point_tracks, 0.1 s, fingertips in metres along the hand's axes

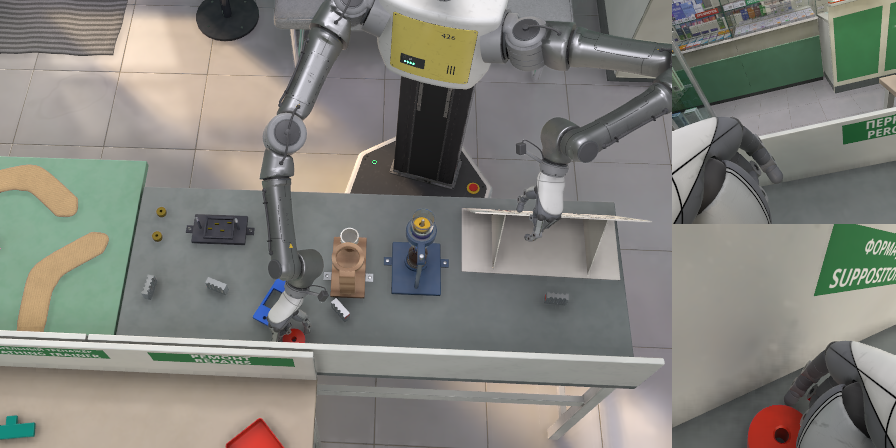R -114 310 2078, 24 71 67, -84 49 -22, 46, tips 12 8 133, 16 94 134, 7 47 80, -11 44 71. L 449 -3 1855, -32 48 82, -18 -88 45, 38, tips 13 -13 128, 16 -89 129, 7 -47 80, -11 -43 71. Base. Camera 2812, -2 -45 -89
0: (280.0, 310.2, 1.998)
1: (303.2, 331.9, 2.085)
2: (282.2, 344.8, 2.071)
3 thumb: (0.012, 0.008, 0.133)
4 index: (0.016, 0.094, 0.134)
5 middle: (0.007, 0.047, 0.080)
6 ring: (-0.011, 0.044, 0.071)
10: (549.3, 196.3, 1.757)
11: (518.6, 211.2, 1.868)
12: (525.6, 232.6, 1.842)
13 thumb: (0.013, -0.013, 0.128)
14 index: (0.016, -0.089, 0.129)
15 middle: (0.007, -0.047, 0.080)
16 ring: (-0.011, -0.043, 0.071)
base: (0.000, 0.000, 0.000)

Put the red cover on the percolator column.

0: (280.8, 311.9, 2.003)
1: (303.0, 334.2, 2.089)
2: (283.8, 345.9, 2.076)
3 thumb: (0.013, 0.013, 0.128)
4 index: (0.016, 0.089, 0.129)
10: (549.2, 196.2, 1.757)
11: (518.5, 211.1, 1.868)
12: (525.5, 232.5, 1.841)
15 middle: (0.007, -0.047, 0.079)
